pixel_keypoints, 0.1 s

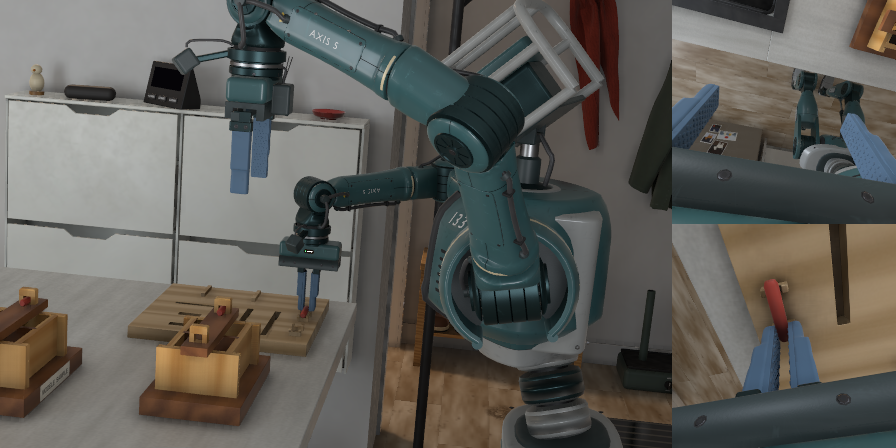R -54 149 2104, -7 97 21, -99 -10 11, 10. L -104 -59 1354, -7 98 21, 12 -20 97, 110. Base. Camera 1545, 7 -98 -21

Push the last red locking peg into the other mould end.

R473509496475603496464601495 L419278500 B500500500
